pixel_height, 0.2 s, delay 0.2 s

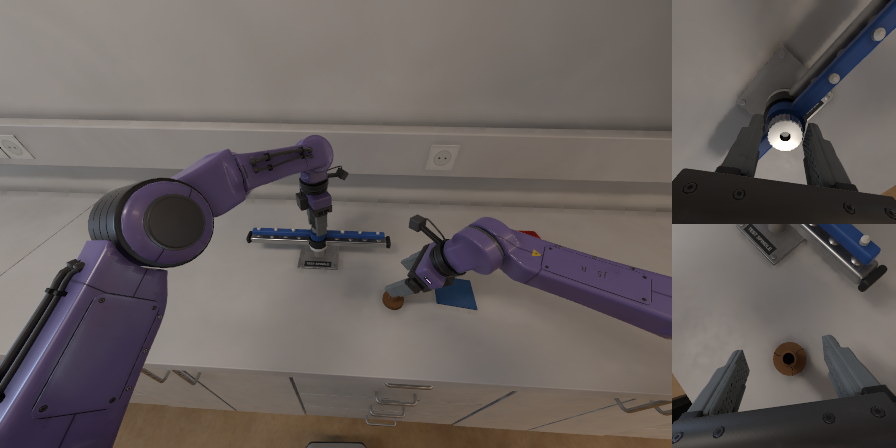R 151 465 328, -44 85 30, 57 0 82, 80. L -52 451 491, 0 100 0, 47 0 -88, 44. Base. Camera 572, 0 67 74, 100 0 0

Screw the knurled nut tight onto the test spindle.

R400276107 L317224121500611500456 B500500500
